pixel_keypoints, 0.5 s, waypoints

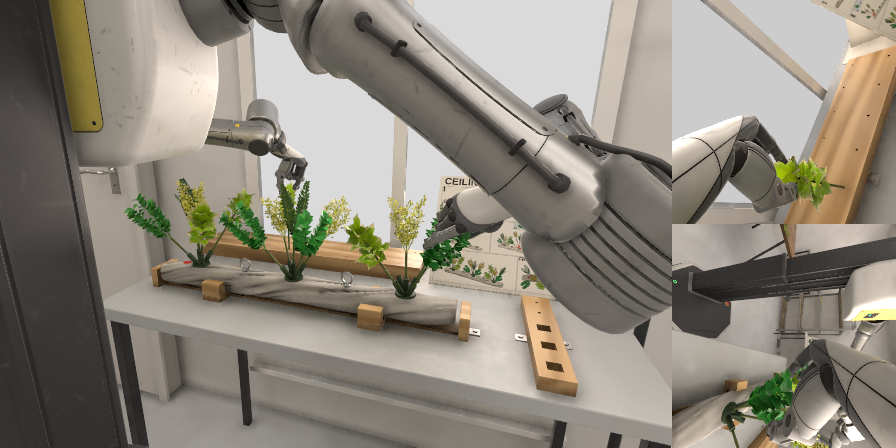R 195 31 701, -31 46 83, -91 10 -39, 39, tips 12 13 134, 17 86 135, 7 49 68, -11 46 60. L -135 -97 1131, -20 86 48, -72 20 -67, 12, tips 15 -29 134, 17 -66 135, 7 -47 74, -11 -43 65. Base. Camera 397, 0 -96 -27

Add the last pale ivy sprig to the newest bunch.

R656479486628525491595532484t499491500i500510500m500498509r500497507 L480349467472415461478415454t501493499i501507498m500499495r500498496 B500501500
